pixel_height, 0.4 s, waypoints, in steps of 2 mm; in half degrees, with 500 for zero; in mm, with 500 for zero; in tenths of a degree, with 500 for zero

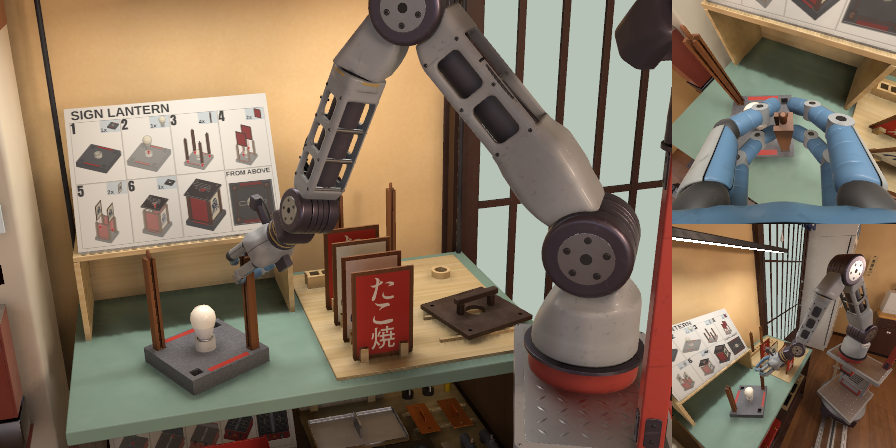R -190 619 1420, -52 63 57, 74 0 67, 7, tips 18 -11 147, 18 12 147, -18 14 147, -18 -14 147. Base. Camera 1621, -1 36 93, 100 3 0

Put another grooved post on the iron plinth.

R244266500500500500511t500493500i500507500m500480488r500521488
